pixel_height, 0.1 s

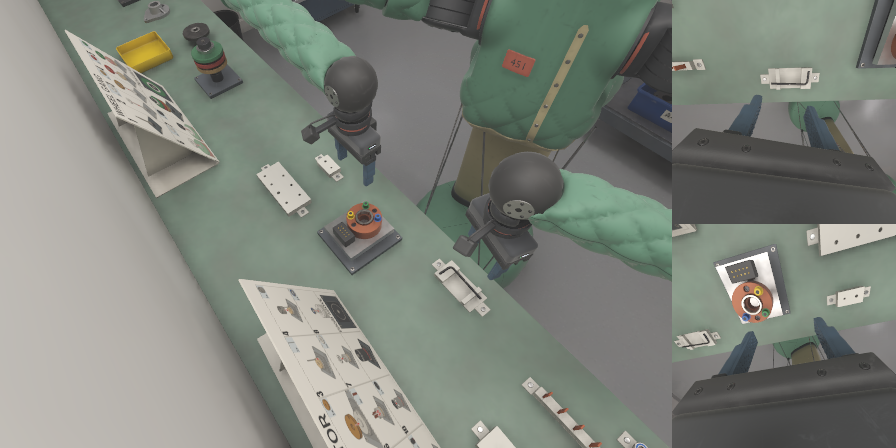R -6 633 529, 0 100 0, -59 0 81, 80. L 217 632 307, 0 100 0, -36 0 93, 60. Base. Camera 809, -6 85 52, 100 7 0

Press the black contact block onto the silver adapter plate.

done
